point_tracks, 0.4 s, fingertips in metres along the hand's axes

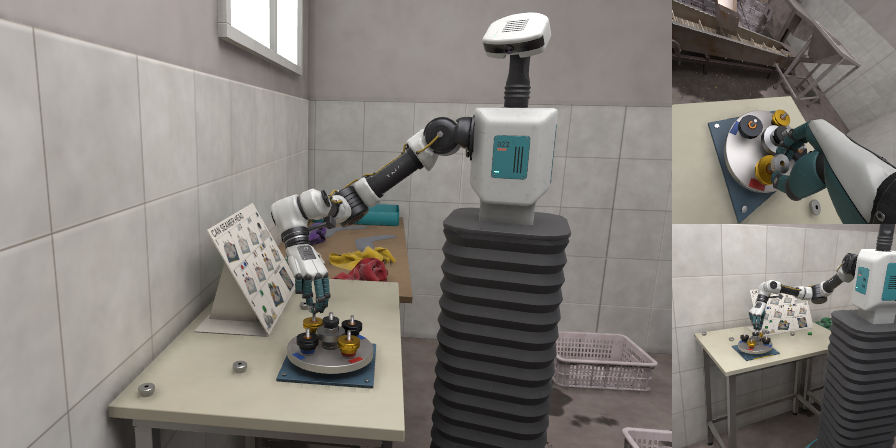R -50 184 1157, -2 98 20, 50 18 -85, 23, tips 15 28 124, 24 66 125, 6 65 125, -10 43 56, -22 42 51. Base. Camera 1379, 2 -98 -20
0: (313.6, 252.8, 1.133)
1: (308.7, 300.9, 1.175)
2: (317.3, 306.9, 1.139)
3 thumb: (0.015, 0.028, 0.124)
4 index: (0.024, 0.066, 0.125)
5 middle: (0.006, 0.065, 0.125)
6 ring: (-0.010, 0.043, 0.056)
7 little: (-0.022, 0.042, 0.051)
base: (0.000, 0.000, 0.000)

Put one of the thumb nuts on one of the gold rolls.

0: (313.6, 259.3, 1.136)
1: (310.1, 308.0, 1.172)
2: (315.8, 312.1, 1.148)
3 thumb: (0.016, 0.037, 0.122)
4 index: (0.023, 0.060, 0.124)
5 middle: (0.006, 0.061, 0.123)
7 little: (-0.021, 0.041, 0.052)
